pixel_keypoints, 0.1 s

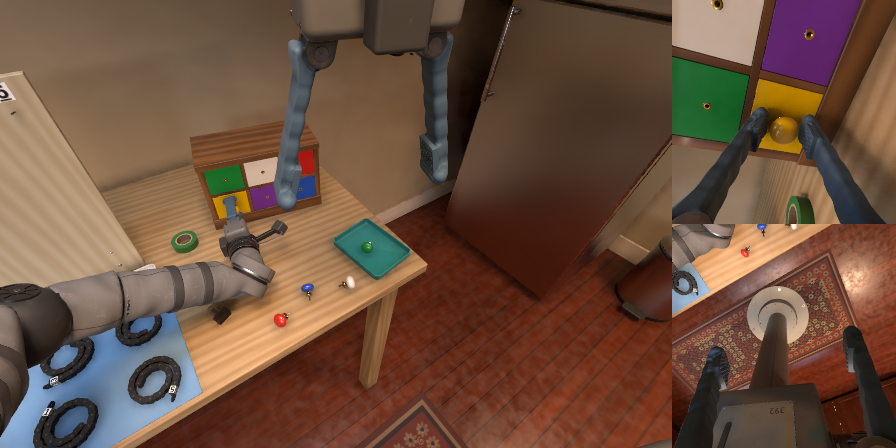R 24 -42 293, 0 71 70, 96 -19 19, 124. L -261 -36 837, -36 -56 75, 15 76 64, 35. Camera 1430, 0 -71 -70

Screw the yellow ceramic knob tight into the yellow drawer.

R537201500 L404519498406486499389470499
